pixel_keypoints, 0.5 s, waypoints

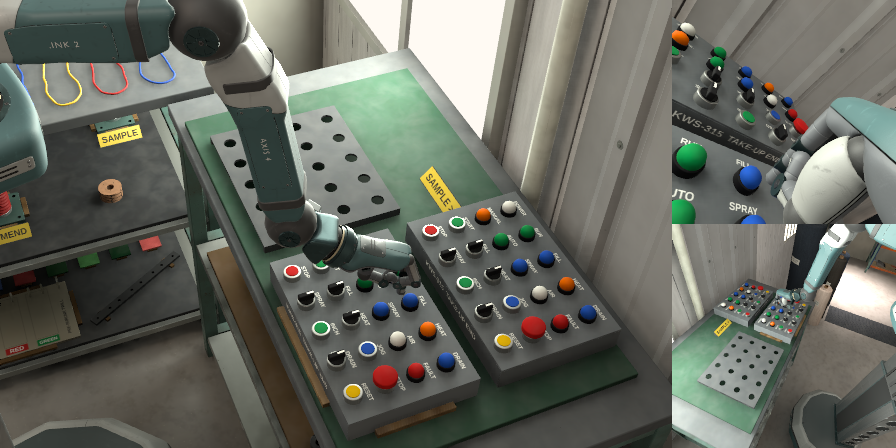R 100 104 1521, 27 67 69, 96 -17 -21, 0, tips 21 44 80, 17 48 125, 6 44 74. Camera 1276, 2 -69 -72

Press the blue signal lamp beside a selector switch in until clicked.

R525541502538616502550614502t500501500i500499500m500500501
